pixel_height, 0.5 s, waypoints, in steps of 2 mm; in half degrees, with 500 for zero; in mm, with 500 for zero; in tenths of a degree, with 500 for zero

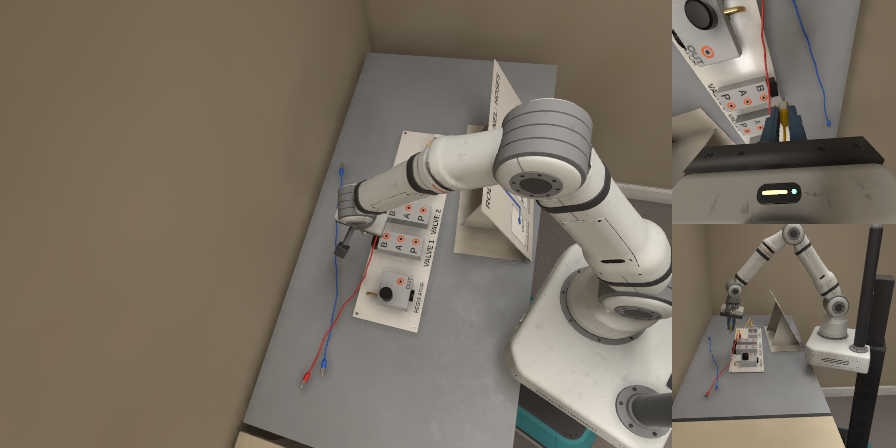R -107 923 426, -5 97 23, -91 -14 38, 12. Base. Camera 1940, -17 89 42, 98 19 0

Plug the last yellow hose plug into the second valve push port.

R399202491556492465488
